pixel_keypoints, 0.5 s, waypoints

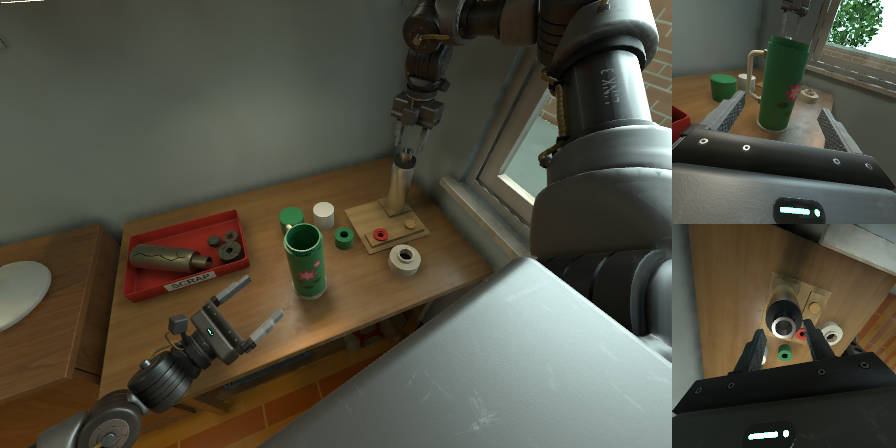R 194 -210 721, 0 65 76, 79 47 -40, 52. L -157 154 564, 68 -56 48, 73 52 -44, 102. Base. Camera 658, 0 -65 -76

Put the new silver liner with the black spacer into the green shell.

R579333535557389530581403531 L372674500 B500500500
